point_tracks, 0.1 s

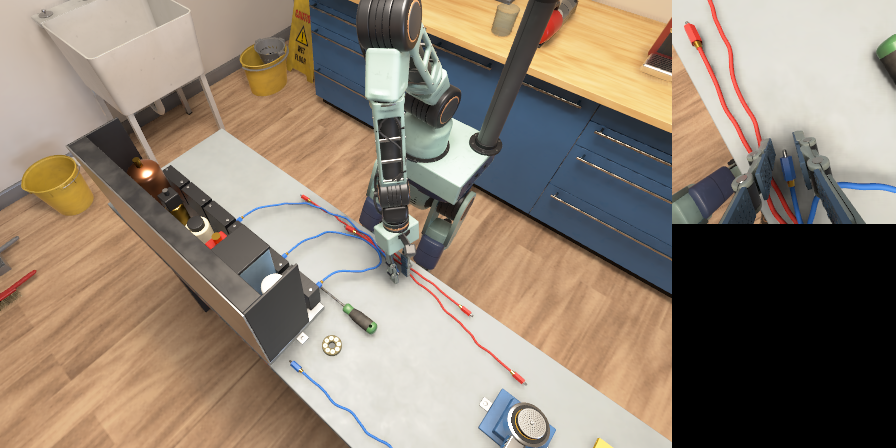R 174 132 1062, 16 73 67, -84 45 -29, 27. Base. Camera 976, -2 -57 -82
0: (396.4, 240.7, 0.983)
1: (405.5, 267.3, 1.069)
2: (391.8, 275.7, 1.055)
base: (0.000, 0.000, 0.000)

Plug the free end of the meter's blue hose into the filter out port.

0: (395.5, 239.6, 0.984)
1: (404.6, 266.2, 1.071)
2: (391.0, 274.6, 1.057)
